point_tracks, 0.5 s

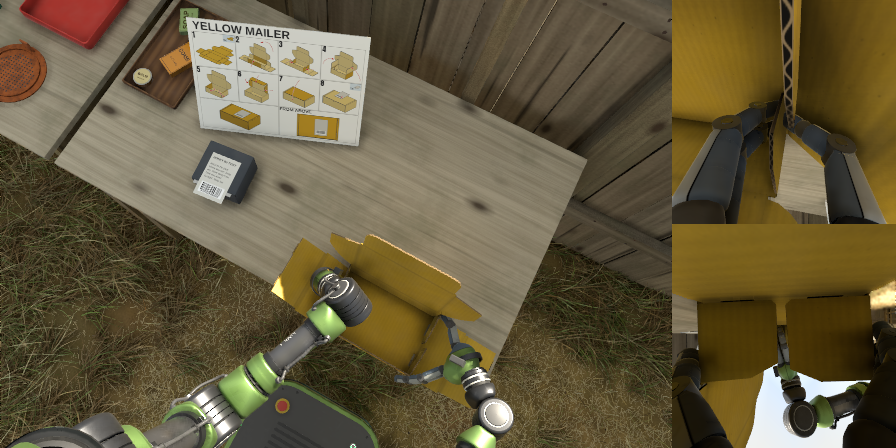R 186 270 1256, -76 -32 57, -49 85 -18, 126, tips 0 -97 131, 12 93 135, -12 95 133. L 13 148 1312, 21 12 97, -84 -48 25, 0, tips 0 5 143, 12 -9 147, -12 -7 147. Base. Camera 2179, 0 -27 -96
0: (462.0, 364.4, 1.188)
1: (430.2, 312.3, 1.269)
2: (400.6, 368.6, 1.242)
3: (0.000, -0.097, 0.131)
4: (0.012, 0.093, 0.135)
5: (-0.012, 0.095, 0.133)
10: (329.1, 283.9, 1.195)
11: (336.8, 282.6, 1.314)
12: (343.8, 286.8, 1.309)
13: (0.000, 0.005, 0.143)
14: (0.012, -0.009, 0.147)
15: (-0.012, -0.007, 0.147)
base: (0.000, 0.000, 0.000)

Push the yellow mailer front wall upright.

0: (461.5, 364.4, 1.188)
1: (429.6, 312.4, 1.270)
2: (400.2, 368.9, 1.243)
3: (0.000, -0.093, 0.134)
4: (0.012, 0.089, 0.137)
5: (-0.012, 0.090, 0.136)
10: (329.7, 284.5, 1.195)
11: (337.2, 283.3, 1.314)
12: (344.2, 287.5, 1.309)
13: (0.000, 0.000, 0.141)
14: (0.012, -0.004, 0.145)
15: (-0.012, -0.002, 0.145)
